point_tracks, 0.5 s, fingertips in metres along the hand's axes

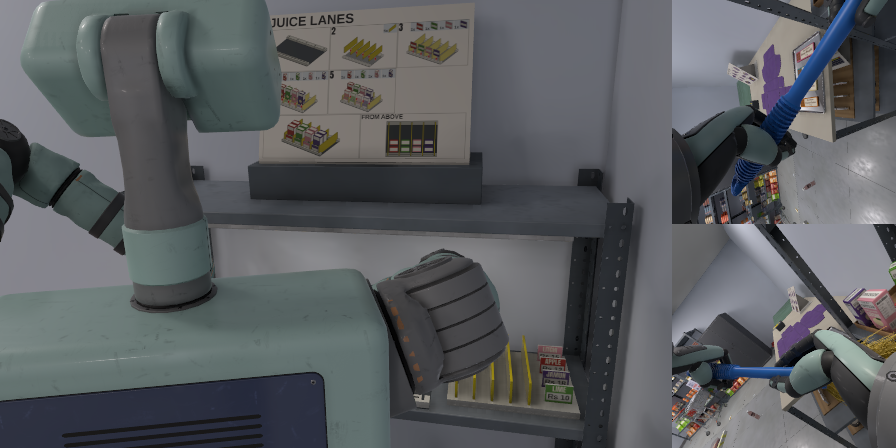R -233 215 949, -71 23 -67, -69 -3 72, 7, tips 11 28 104, 16 50 105, 4 46 105. L -334 225 845, -29 92 -26, 72 3 -70, 0, tips 13 -39 102, 19 -43 104, 4 -41 104. Base. Camera 648, -4 -96 -29
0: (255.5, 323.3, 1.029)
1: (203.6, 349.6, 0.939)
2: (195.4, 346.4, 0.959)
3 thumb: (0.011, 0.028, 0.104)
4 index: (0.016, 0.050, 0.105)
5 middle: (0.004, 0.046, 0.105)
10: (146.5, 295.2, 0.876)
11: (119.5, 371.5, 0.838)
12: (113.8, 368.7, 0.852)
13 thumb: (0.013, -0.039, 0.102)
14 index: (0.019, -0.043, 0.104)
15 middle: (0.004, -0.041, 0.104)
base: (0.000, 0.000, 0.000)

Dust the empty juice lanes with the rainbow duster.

0: (310.7, 318.3, 1.046)
1: (251.6, 334.6, 0.987)
2: (248.2, 331.0, 1.005)
3 thumb: (0.014, 0.046, 0.097)
4 index: (0.016, 0.036, 0.099)
5 middle: (0.004, 0.042, 0.103)
10: (200.9, 277.2, 0.937)
11: (168.4, 343.5, 0.916)
12: (165.8, 339.5, 0.934)
13 thumb: (0.015, -0.052, 0.096)
14 index: (0.017, -0.033, 0.099)
15 middle: (0.004, -0.037, 0.102)
